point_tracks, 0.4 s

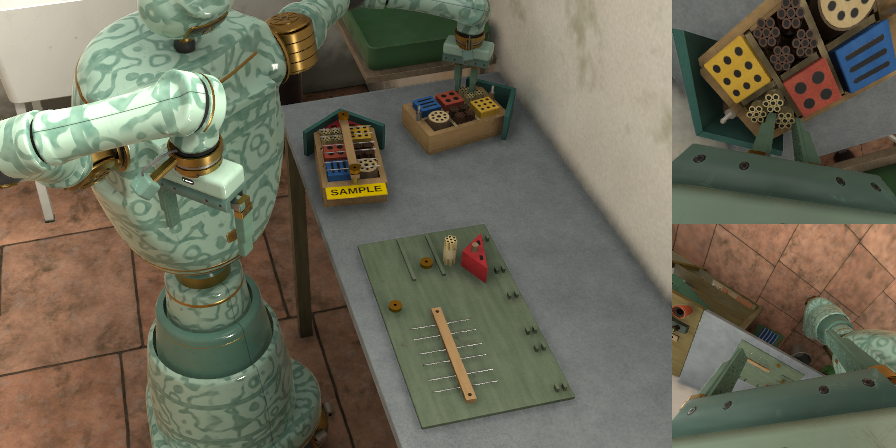R -174 10 1200, 2 74 67, -87 -32 37, 110. L 313 -335 2135, 2 74 67, -93 -23 29, 24. Base. Camera 1262, -2 -74 -67
0: (196.8, 161.0, 1.119)
1: (247.3, 245.8, 1.176)
2: (169.2, 215.2, 1.224)
10: (468.0, 41.8, 2.054)
11: (455.2, 83.6, 2.141)
12: (472.8, 87.0, 2.128)
base: (0.000, 0.000, 0.000)

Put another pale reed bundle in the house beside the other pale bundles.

0: (196.8, 161.2, 1.119)
1: (247.3, 245.9, 1.176)
2: (169.2, 215.4, 1.224)
10: (468.1, 42.7, 2.056)
11: (456.1, 84.5, 2.142)
12: (472.2, 87.7, 2.130)
